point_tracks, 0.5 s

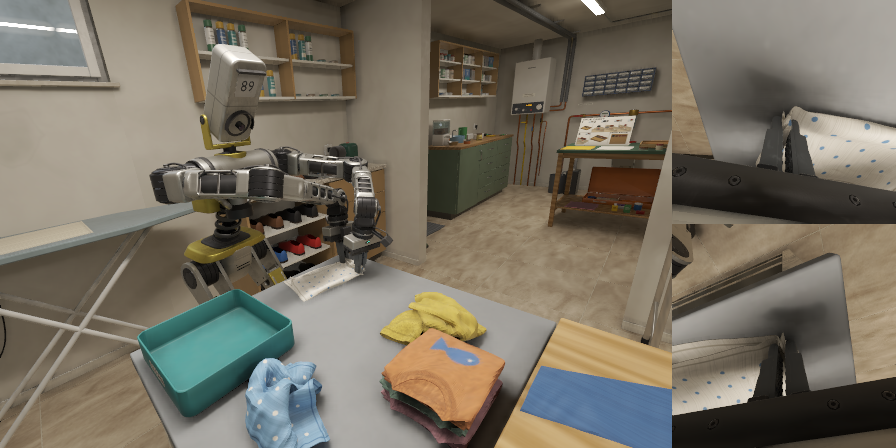R 28 118 1048, 15 98 16, 80 -22 56, 5. L 74 140 974, -5 90 43, -81 21 -54, 5. Base. Camera 460, -7 -95 -31
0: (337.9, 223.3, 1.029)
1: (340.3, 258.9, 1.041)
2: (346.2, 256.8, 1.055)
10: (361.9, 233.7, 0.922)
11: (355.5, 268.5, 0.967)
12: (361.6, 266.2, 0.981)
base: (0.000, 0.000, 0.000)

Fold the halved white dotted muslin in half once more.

0: (335.0, 216.1, 1.015)
1: (338.2, 251.9, 1.029)
2: (342.9, 250.3, 1.040)
10: (358.8, 225.6, 0.908)
11: (352.5, 261.4, 0.953)
12: (359.1, 259.0, 0.967)
